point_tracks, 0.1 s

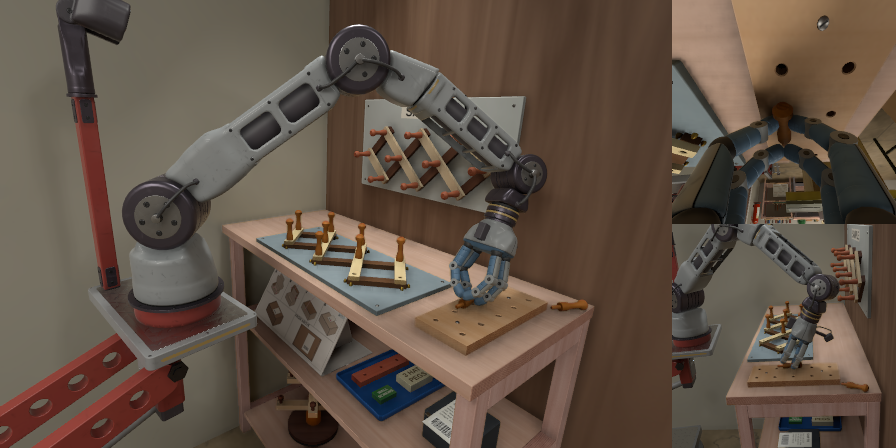R 259 136 741, -38 92 -2, 60 23 -77, 8, tips 18 -12 146, 18 12 146, -18 6 145, -18 -7 145. Base. Camera 371, 2 -96 -28
0: (491.6, 236.1, 0.743)
1: (462.3, 290.7, 0.751)
2: (474.7, 296.1, 0.730)
3: (0.018, -0.012, 0.146)
4: (0.018, 0.012, 0.146)
5: (-0.018, 0.006, 0.145)
6: (-0.018, -0.007, 0.145)
base: (0.000, 0.000, 0.000)

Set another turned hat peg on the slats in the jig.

0: (494.4, 238.1, 0.750)
1: (464.4, 291.6, 0.749)
2: (473.3, 295.5, 0.734)
3: (0.018, -0.005, 0.144)
4: (0.019, 0.002, 0.143)
5: (-0.018, 0.001, 0.142)
6: (-0.018, -0.002, 0.142)
